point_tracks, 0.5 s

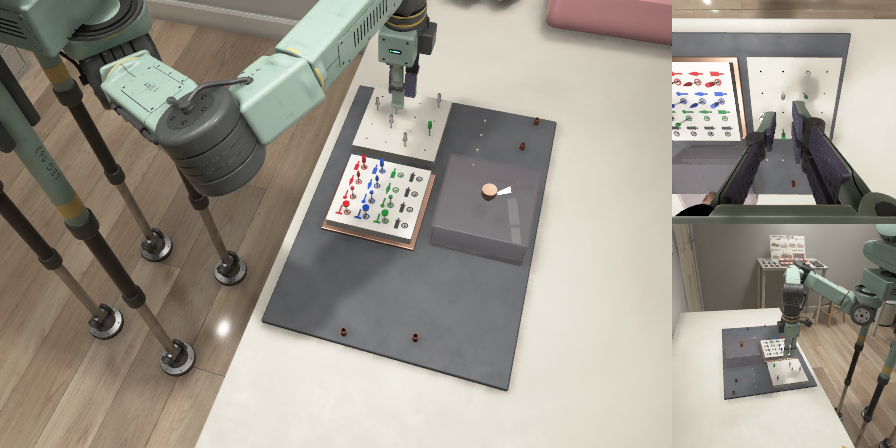R 104 -213 1016, 6 55 83, 31 -80 51, 18. Base. Camera 1628, -6 -55 -83
0: (401.8, 31.6, 0.916)
1: (396.2, 99.6, 1.006)
2: (402.3, 83.2, 1.025)
base: (0.000, 0.000, 0.000)

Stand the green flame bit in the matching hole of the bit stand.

0: (401.1, 41.9, 0.973)
1: (396.6, 105.4, 1.063)
2: (402.3, 89.8, 1.083)
